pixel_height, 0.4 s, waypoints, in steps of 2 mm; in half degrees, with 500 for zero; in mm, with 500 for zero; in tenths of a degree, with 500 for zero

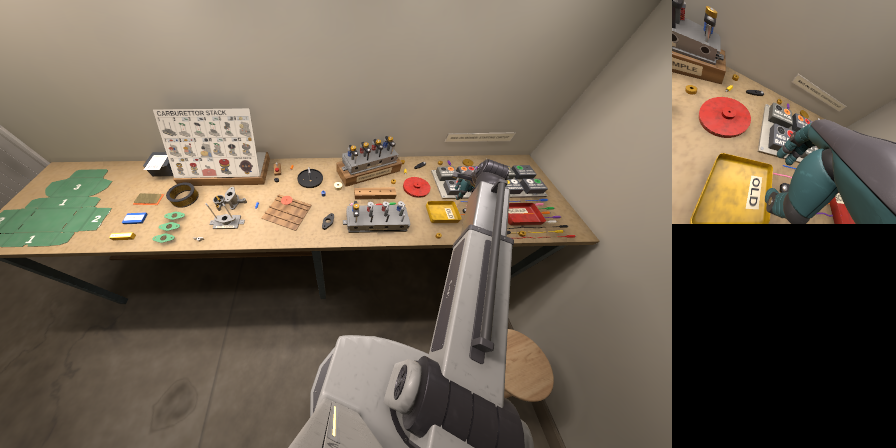R 506 677 637, -2 100 0, 38 1 93, 42, tips 15 19 121, 24 76 123, 6 76 123, -8 31 78, -18 32 70. Base. Camera 1678, 0 82 58, 100 0 0

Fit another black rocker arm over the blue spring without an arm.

R475194486501481500501t500500500i500500500r500500500l500500500 B500500500
